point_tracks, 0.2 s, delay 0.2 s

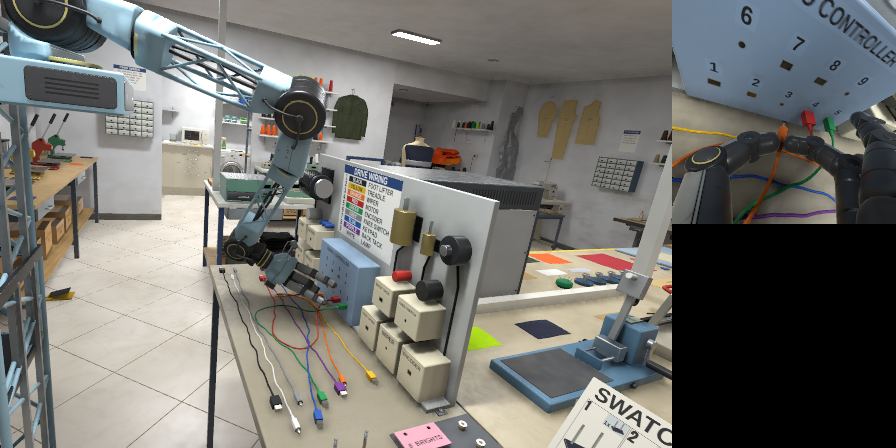R -66 215 1200, 78 57 25, 40 -15 -91, 4, tips 0 -17 161, 30 95 176, 0 10 160, -30 108 170. Base. Camera 565, 11 -96 -24
0: (283.0, 270.6, 1.170)
1: (312.7, 290.9, 1.211)
2: (315.3, 291.0, 1.189)
3: (0.000, -0.017, 0.161)
4: (0.030, 0.095, 0.176)
5: (0.000, 0.010, 0.160)
6: (-0.030, 0.108, 0.170)
base: (0.000, 0.000, 0.000)

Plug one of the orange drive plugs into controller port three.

0: (289.9, 270.3, 1.181)
1: (319.2, 290.5, 1.220)
2: (321.5, 290.5, 1.202)
3: (0.000, 0.005, 0.145)
5: (0.000, -0.018, 0.139)
6: (-0.030, 0.109, 0.170)
